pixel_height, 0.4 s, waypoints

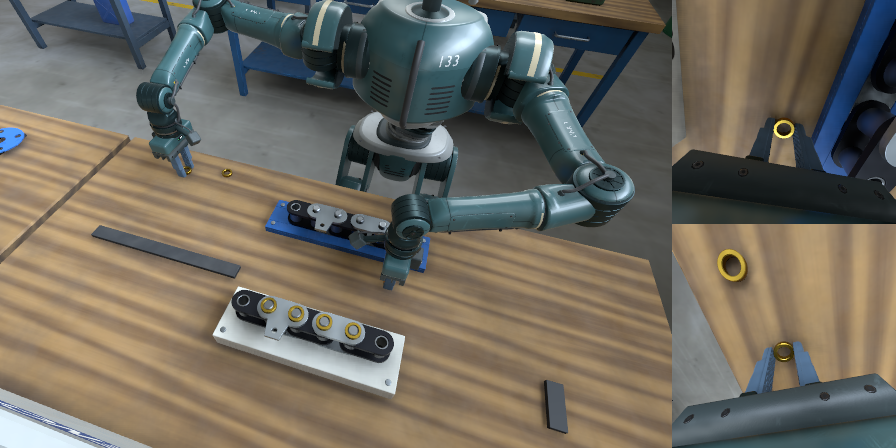R -383 659 700, 1 100 0, -30 0 -96, 27. L 141 659 375, -1 100 0, 27 0 96, 27. Base. Camera 673, 3 78 62, 100 -4 0

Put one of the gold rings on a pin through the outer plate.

R189162047500500500490 L391271037500500500491 B500500500
